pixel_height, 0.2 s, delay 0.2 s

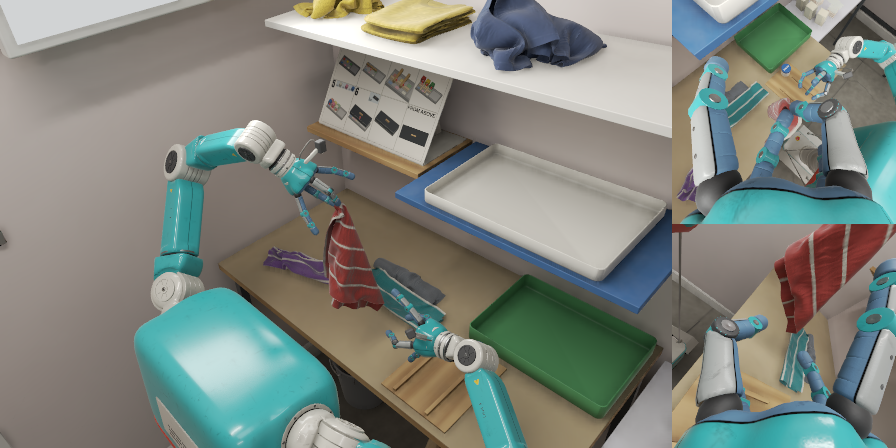R 68 949 879, -65 27 71, 74 1 67, 50, tips 0 -32 123, 96 0 108, 0 32 123, -93 0 111. L -64 680 1004, 71 70 -13, 44 -57 -70, 0, tips 0 18 122, 75 0 122, 0 5 122, -75 0 122. Base. Camera 1153, -5 59 80, 100 8 0

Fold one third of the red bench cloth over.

R399325206502498500501t500499500i500500501m500500500r497500497 L334205473499501499500t500485492i500500500m500520485r499500500 B500500500
